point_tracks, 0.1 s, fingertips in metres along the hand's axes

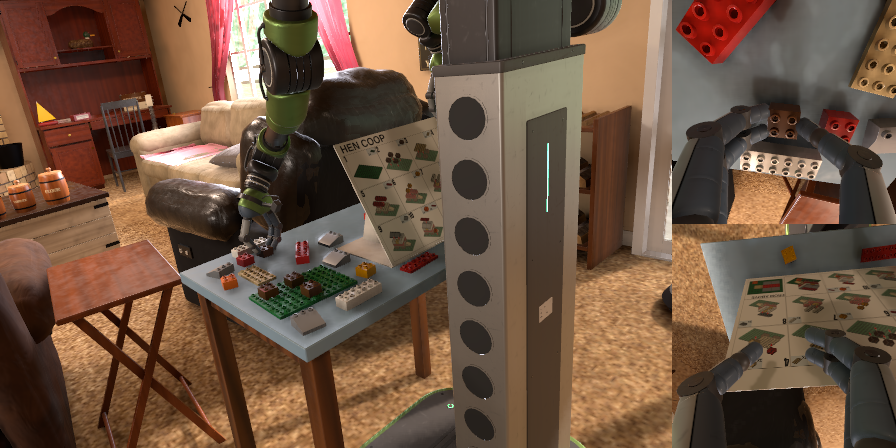R 279 -284 1222, 13 94 32, -75 31 -59, 43, tips 0 -31 145, 12 29 147, -12 29 147. L -183 57 1239, 13 94 33, -68 32 -66, 25, tips 0 20 144, 12 -22 146, -12 -22 146. Base. Camera 462, -13 -94 -33
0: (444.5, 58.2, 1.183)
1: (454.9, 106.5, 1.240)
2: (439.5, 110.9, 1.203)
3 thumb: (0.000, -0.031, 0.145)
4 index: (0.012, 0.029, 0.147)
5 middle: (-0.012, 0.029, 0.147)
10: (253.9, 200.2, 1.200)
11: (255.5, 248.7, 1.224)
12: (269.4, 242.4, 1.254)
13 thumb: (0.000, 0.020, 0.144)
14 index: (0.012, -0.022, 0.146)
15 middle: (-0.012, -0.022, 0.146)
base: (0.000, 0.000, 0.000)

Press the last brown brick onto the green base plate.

0: (444.6, 58.1, 1.183)
1: (455.1, 106.5, 1.240)
2: (439.5, 110.9, 1.203)
4 index: (0.012, 0.030, 0.147)
5 middle: (-0.012, 0.030, 0.147)
10: (253.8, 200.1, 1.200)
11: (257.9, 247.6, 1.229)
12: (267.1, 243.4, 1.249)
13 thumb: (0.000, -0.008, 0.130)
14 index: (0.012, 0.004, 0.135)
15 middle: (-0.012, 0.004, 0.135)
